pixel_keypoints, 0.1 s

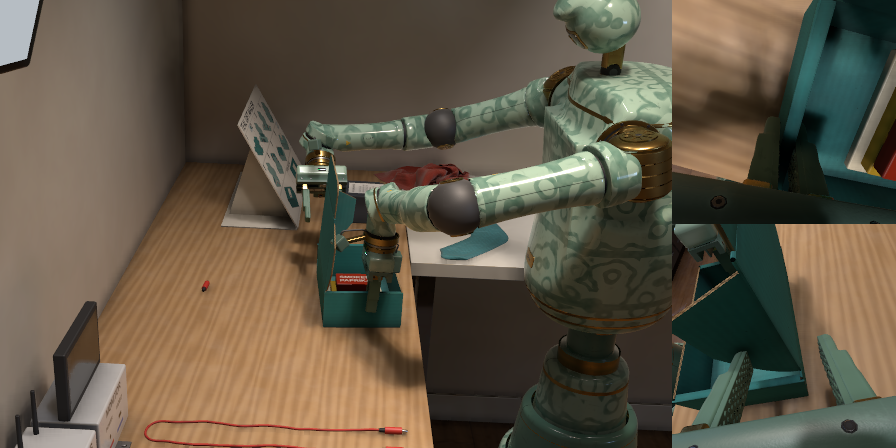R -28 -18 1999, 5 84 -53, -99 0 -10, 57. L 69 158 1817, -12 93 35, -8 -37 93, 9. Base. Camera 874, 4 -93 -37

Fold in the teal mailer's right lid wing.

R482423489499490488469490489 L541538501533618498534624503 B500500500
